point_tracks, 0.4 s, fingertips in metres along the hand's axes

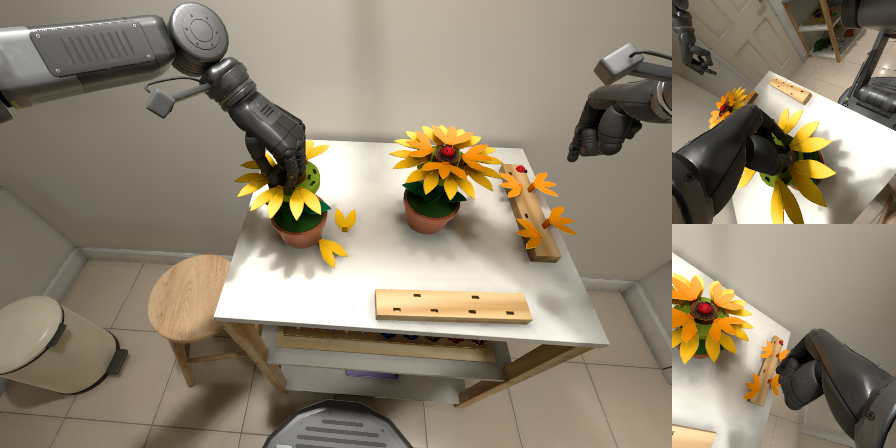R 358 -102 468, 1 61 79, 15 -79 60, 0, tips 21 44 80, 17 48 125, 6 43 74, -10 40 66, -22 39 60. L -91 -71 524, 1 62 79, -92 -31 25, 5, tips 15 -32 124, 16 -59 125, 6 -44 72, -10 -40 64, -21 -39 58. Base. Head 5 49. Camera 1358, -1 -61 -79
0: (636.9, 75.0, 0.372)
1: (577.9, 158.6, 0.462)
2: (573.8, 149.8, 0.474)
3 thumb: (0.021, 0.044, 0.080)
4 index: (0.017, 0.048, 0.125)
5 middle: (0.006, 0.043, 0.074)
6 ring: (-0.010, 0.040, 0.066)
7 little: (-0.022, 0.039, 0.060)
10: (268.0, 116.8, 0.430)
11: (274.4, 178.3, 0.527)
12: (287.2, 182.3, 0.521)
13 thumb: (0.015, -0.032, 0.124)
14 index: (0.016, -0.059, 0.125)
15 middle: (0.006, -0.044, 0.072)
16 ring: (-0.010, -0.040, 0.064)
17 little: (-0.021, -0.039, 0.058)
base: (0.000, 0.000, 0.000)
head: (0.082, 0.861)

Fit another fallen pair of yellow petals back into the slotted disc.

0: (636.8, 74.9, 0.372)
1: (577.9, 158.6, 0.462)
2: (573.7, 149.8, 0.474)
4 index: (0.017, 0.048, 0.124)
5 middle: (0.006, 0.043, 0.075)
10: (267.5, 115.4, 0.428)
11: (273.5, 177.2, 0.526)
12: (287.3, 181.6, 0.519)
14 index: (0.016, -0.062, 0.125)
15 middle: (0.006, -0.044, 0.074)
16 ring: (-0.010, -0.040, 0.066)
17 little: (-0.021, -0.039, 0.060)
